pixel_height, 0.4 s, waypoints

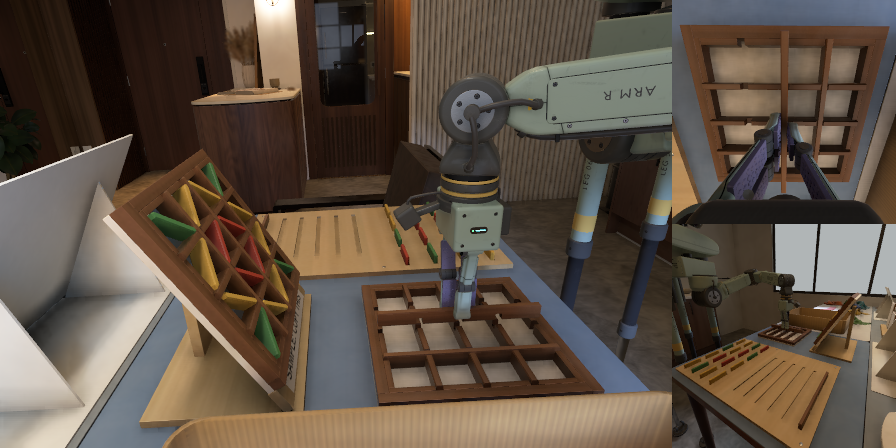R 145 300 441, 0 100 0, 2 0 -100, 7. Base. Camera 354, -2 38 92, 100 5 0

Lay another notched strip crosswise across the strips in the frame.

R458307044500500500493 B500500500
